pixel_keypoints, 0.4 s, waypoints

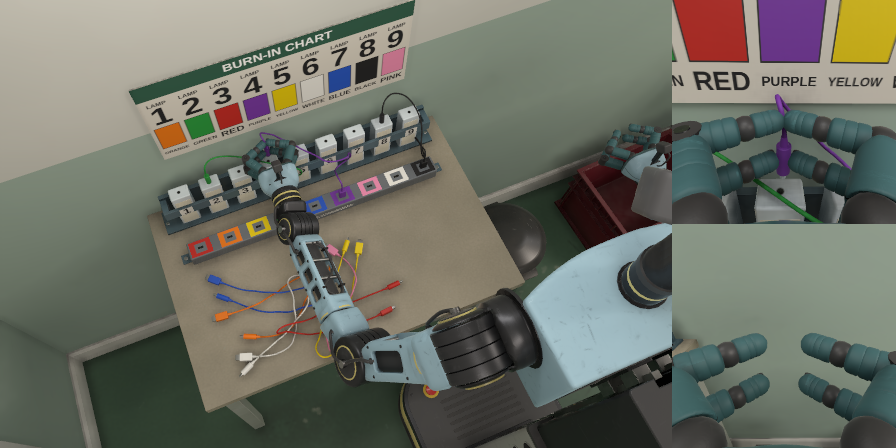R 620 -207 1345, -37 -81 46, 93 -35 14, 22, tips 19 -19 109, 19 19 109, -19 19 109, -19 -20 109. L -156 -180 1330, -36 -86 37, 93 -33 13, 0, tips 19 7 108, 19 -7 108, -19 -11 108, -19 11 108. Base. Camera 2125, -1 -41 -91

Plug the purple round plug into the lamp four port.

R811421500769365500787354500t500500500i500501500m500500500r500500500 L442442498431374503420379502t500496497i500507495m500507495r500493495
